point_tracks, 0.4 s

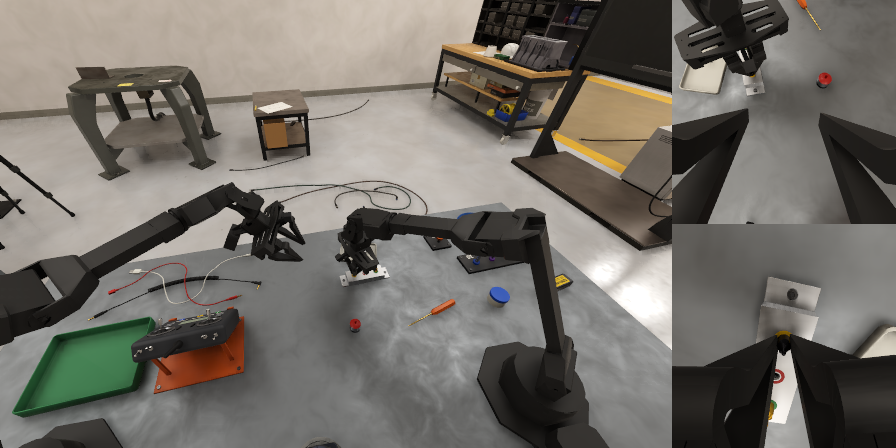R 56 140 811, 1 75 66, -48 -58 66, 9. L -88 61 647, 62 59 53, -2 68 -74, 50. Camera 676, 0 -75 -66
0: (355.5, 242.0, 0.731)
1: (356.6, 274.1, 0.801)
2: (351.4, 267.4, 0.820)
10: (258.5, 218.7, 0.584)
11: (295.6, 260.7, 0.621)
12: (299.1, 238.4, 0.673)

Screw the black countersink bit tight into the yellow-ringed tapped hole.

0: (355.8, 242.6, 0.730)
1: (353.2, 273.8, 0.802)
2: (354.9, 268.6, 0.816)
10: (258.6, 218.7, 0.584)
11: (295.7, 260.7, 0.621)
12: (299.1, 238.4, 0.673)
